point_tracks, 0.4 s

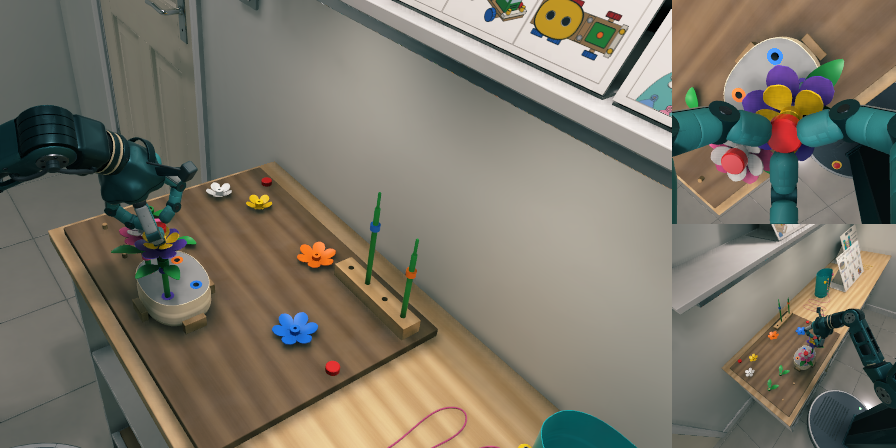R -275 8 974, 15 68 72, -63 62 -46, 18, tips 0 -18 137, 16 9 136, -14 8 136. Base. Camera 1634, 7 -79 -61
0: (127.3, 170.2, 0.888)
1: (166.3, 220.3, 0.983)
2: (147.5, 235.7, 0.965)
3: (0.000, -0.018, 0.137)
4: (0.016, 0.009, 0.136)
5: (-0.014, 0.008, 0.136)
base: (0.000, 0.000, 0.000)

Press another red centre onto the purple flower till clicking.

0: (127.8, 173.7, 0.892)
1: (163.2, 226.2, 0.983)
2: (151.6, 235.7, 0.972)
3: (0.000, -0.002, 0.124)
4: (-0.001, -0.006, 0.120)
5: (0.002, -0.003, 0.121)
